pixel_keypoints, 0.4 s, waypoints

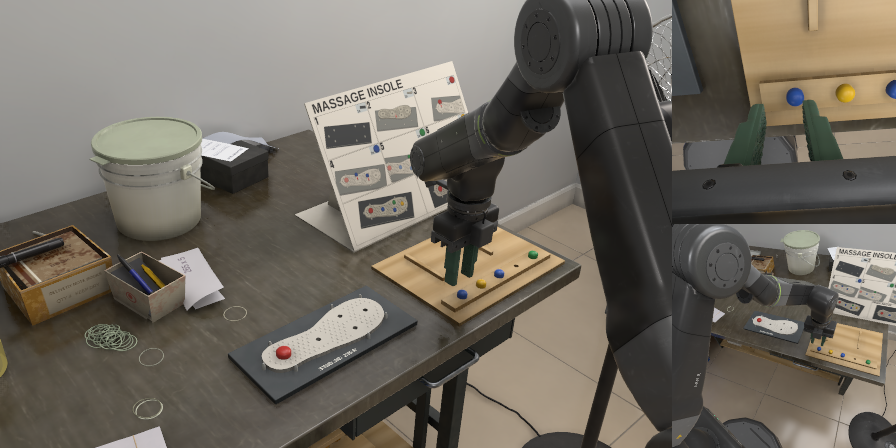R 209 83 1152, -1 86 51, 77 -31 55, 30. Base. Camera 1473, 0 -86 -51

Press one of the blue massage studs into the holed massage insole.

R634492512616590512636574511 B500500499
